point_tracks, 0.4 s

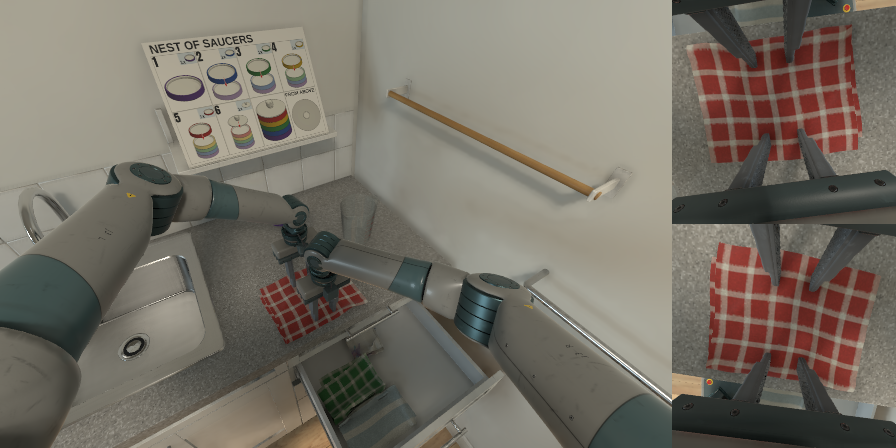R -34 244 842, -3 71 70, 86 -35 39, 46. L -106 167 925, 3 77 64, -85 35 -39, 47. Base. Head 10 42. Camera 1672, 0 -74 -67
0: (322.7, 285.8, 0.758)
1: (312.4, 315.3, 0.829)
2: (332.8, 304.6, 0.854)
10: (296.5, 249.5, 0.849)
11: (290.9, 281.8, 0.912)
12: (310.3, 272.7, 0.938)
base: (0.000, 0.000, 0.000)
head: (0.173, 0.734)

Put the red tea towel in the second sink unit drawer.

0: (323.0, 286.7, 0.760)
1: (314.2, 315.3, 0.834)
2: (331.3, 306.2, 0.855)
10: (296.7, 250.8, 0.850)
11: (293.0, 282.0, 0.917)
12: (308.8, 274.5, 0.938)
head: (0.171, 0.734)
